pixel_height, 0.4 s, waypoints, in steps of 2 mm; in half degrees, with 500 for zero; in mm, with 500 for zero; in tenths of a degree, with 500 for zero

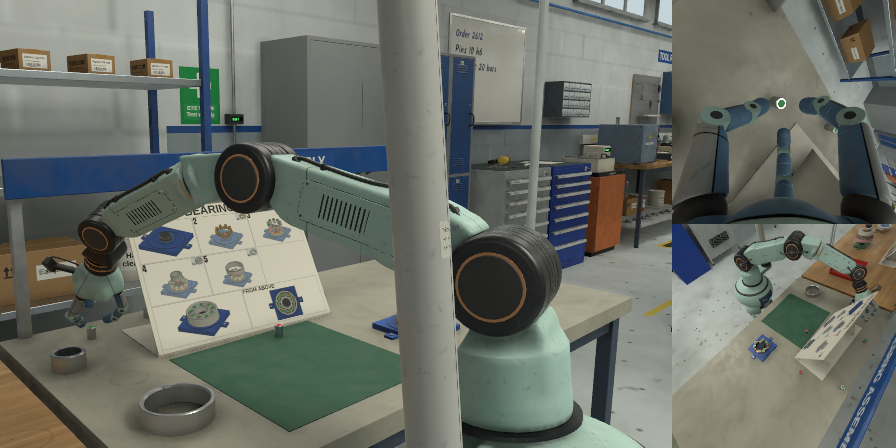R -488 387 1174, -35 80 50, 49 -30 82, 40, tips 0 -28 147, 25 14 146, -24 14 146. Base. Camera 1327, 0 17 99, 100 -1 0

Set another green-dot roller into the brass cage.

R091324455500500501491t500506500i496498500m504498500 B500500500
